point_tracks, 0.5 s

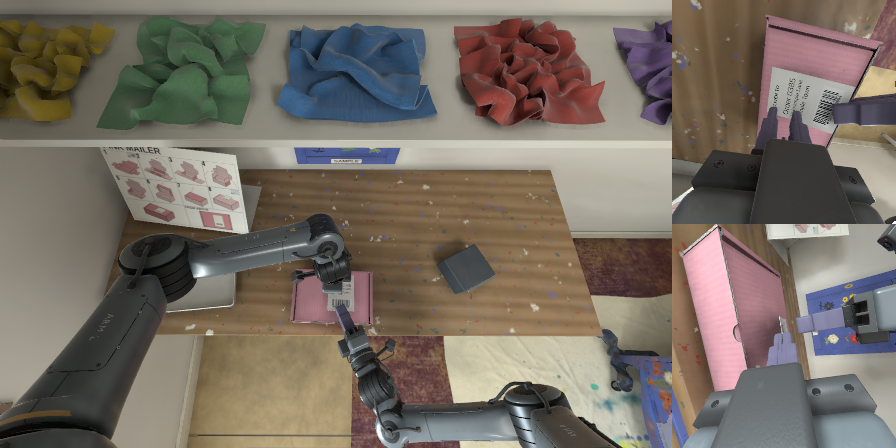R 15 243 788, -39 -70 60, 1 -66 -75, 0. L -4 163 803, 3 36 93, -4 93 -36, 20. Base. Camera 937, 0 -36 -93
0: (359.0, 351.1, 0.715)
1: (340.1, 311.0, 0.795)
2: (340.3, 308.0, 0.780)
10: (331.8, 271.4, 0.692)
11: (333.3, 287.0, 0.796)
12: (333.9, 272.9, 0.811)
base: (0.000, 0.000, 0.000)

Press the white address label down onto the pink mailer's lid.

0: (358.0, 353.3, 0.732)
1: (339.7, 312.7, 0.807)
2: (339.9, 310.2, 0.791)
10: (339.9, 272.3, 0.719)
11: (338.9, 287.3, 0.823)
12: (339.3, 273.6, 0.838)
